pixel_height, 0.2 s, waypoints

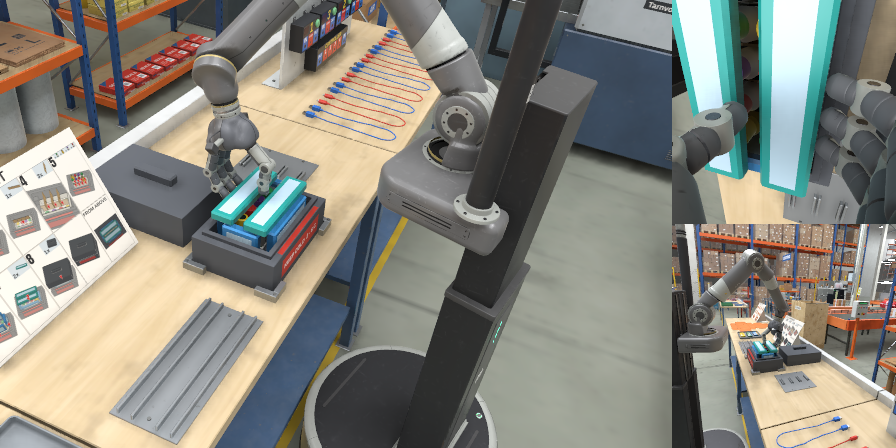R -113 807 1148, 26 96 -11, -89 28 36, 62, tips 0 -44 176, 30 42 178, 0 42 178, -30 42 178. Base. Camera 965, 7 61 79, 99 -12 0

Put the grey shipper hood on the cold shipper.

R248185159500500500501t500500500i500500500r500499500 B500500500
